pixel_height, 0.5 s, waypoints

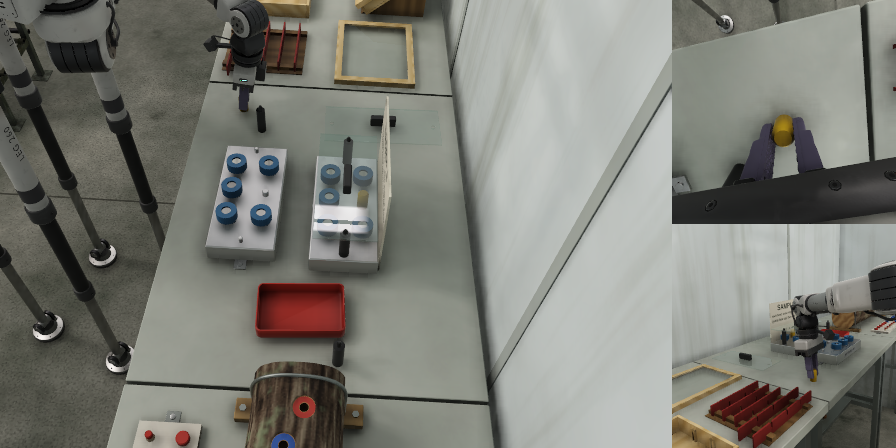R -185 941 1118, -13 99 0, 2 0 100, 21. Base. Camera 968, 3 78 62, 100 -4 0

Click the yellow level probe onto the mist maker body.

R241089067500500500480 B500500500
